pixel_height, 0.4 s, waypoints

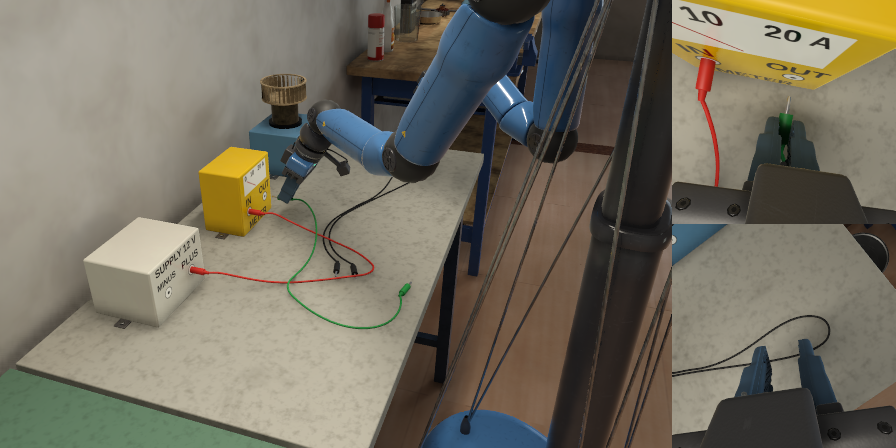R 202 559 1533, -35 87 35, 71 0 70, 28. L -121 670 1320, -42 89 15, 33 0 94, 11. Base. Camera 733, -1 49 87, 100 1 0

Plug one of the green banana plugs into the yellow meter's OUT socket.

R417115174500500500500 L278193061500500500489 B500501500
